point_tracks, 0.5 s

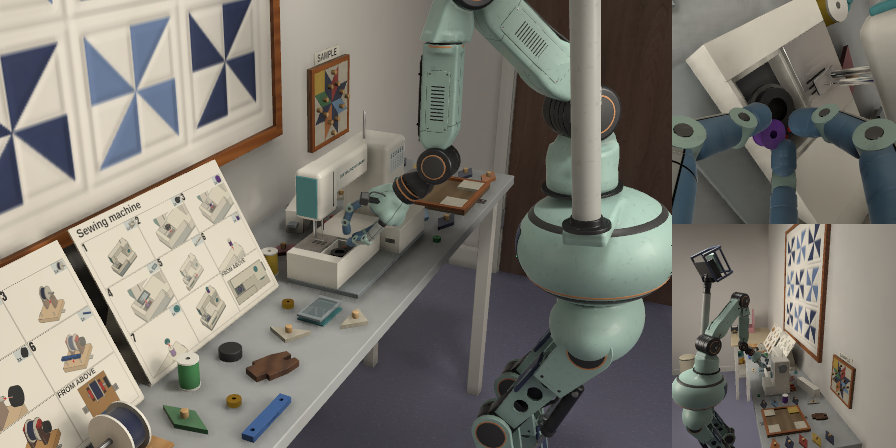R 34 22 1741, -67 57 48, -3 -67 74, 16, tips 0 -18 147, 11 6 144, -16 9 147. Base. Camera 817, 0 -92 -39
0: (391.0, 200.8, 1.684)
1: (351.6, 239.4, 1.728)
2: (350.9, 227.8, 1.755)
3: (0.000, -0.018, 0.147)
4: (0.011, 0.006, 0.144)
5: (-0.016, 0.009, 0.147)
base: (0.000, 0.000, 0.000)

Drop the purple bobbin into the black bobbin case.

0: (388.6, 201.2, 1.688)
1: (349.3, 237.2, 1.738)
2: (348.9, 230.2, 1.754)
3: (0.000, -0.015, 0.145)
4: (0.010, 0.006, 0.144)
5: (-0.013, 0.005, 0.145)
